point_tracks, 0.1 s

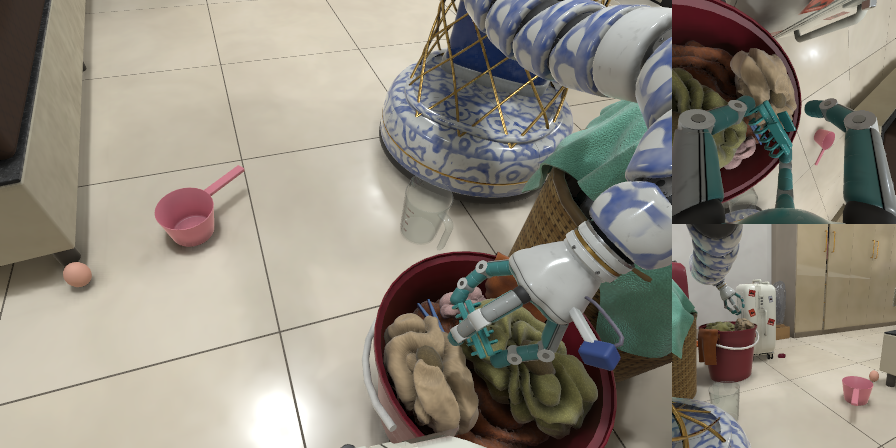R 166 130 475, -57 63 53, -72 -69 4, 70, tips 0 -45 147, 30 17 145, -41 26 147. Camera 851, 4 -63 -77
0: (558.4, 274.8, 0.412)
1: (499.3, 356.1, 0.473)
2: (444.8, 304.0, 0.477)
3: (0.000, -0.045, 0.147)
4: (0.030, 0.017, 0.145)
5: (-0.041, 0.026, 0.147)

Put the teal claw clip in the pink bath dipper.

0: (549.4, 264.9, 0.411)
1: (486.0, 342.7, 0.474)
2: (440.9, 298.7, 0.476)
3: (0.000, -0.037, 0.146)
4: (0.030, 0.018, 0.146)
5: (-0.034, 0.016, 0.145)
